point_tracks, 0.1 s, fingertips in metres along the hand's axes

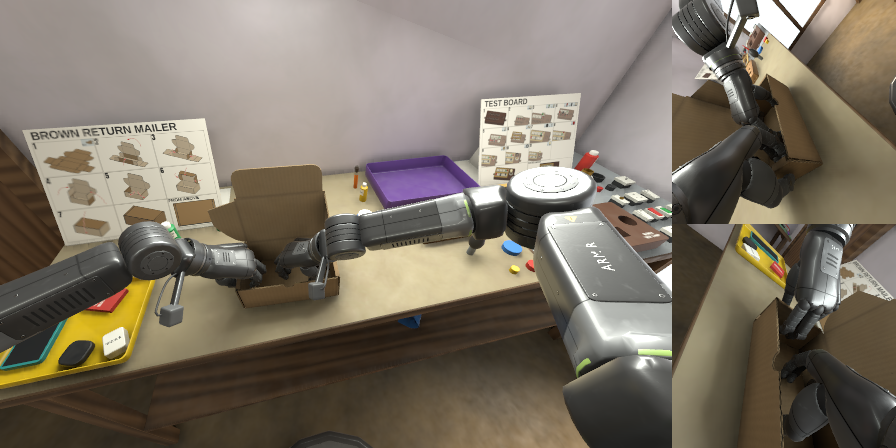R -87 130 623, 0 61 79, -95 -24 19, 49, tips 14 19 123, 23 83 125, 6 83 125, -10 40 65, -21 39 58. L -210 133 580, -14 51 85, -94 18 -27, 14, tips 16 -37 122, 23 -64 124, 6 -66 124, -9 -40 61, -21 -40 55. Base. Camera 541, 2 -73 -69
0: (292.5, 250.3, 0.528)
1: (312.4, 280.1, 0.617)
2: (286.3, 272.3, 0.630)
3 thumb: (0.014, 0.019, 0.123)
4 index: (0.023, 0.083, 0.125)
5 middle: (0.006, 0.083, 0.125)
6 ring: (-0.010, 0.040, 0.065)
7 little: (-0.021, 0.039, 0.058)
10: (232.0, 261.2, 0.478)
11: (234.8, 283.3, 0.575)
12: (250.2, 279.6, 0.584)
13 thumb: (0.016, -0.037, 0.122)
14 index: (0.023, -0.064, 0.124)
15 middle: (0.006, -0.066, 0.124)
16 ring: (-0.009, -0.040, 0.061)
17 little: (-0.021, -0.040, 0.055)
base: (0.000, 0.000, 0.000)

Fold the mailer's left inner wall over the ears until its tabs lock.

0: (294.6, 254.8, 0.539)
1: (316.7, 284.1, 0.626)
2: (287.9, 275.7, 0.642)
3 thumb: (0.015, 0.010, 0.124)
4 index: (0.023, 0.083, 0.126)
10: (231.6, 260.9, 0.478)
11: (237.6, 282.3, 0.577)
12: (246.8, 280.1, 0.582)
13 thumb: (0.019, -0.062, 0.110)
14 index: (0.022, -0.050, 0.119)
15 middle: (0.005, -0.050, 0.118)
16 ring: (-0.010, -0.040, 0.058)
17 little: (-0.021, -0.040, 0.053)
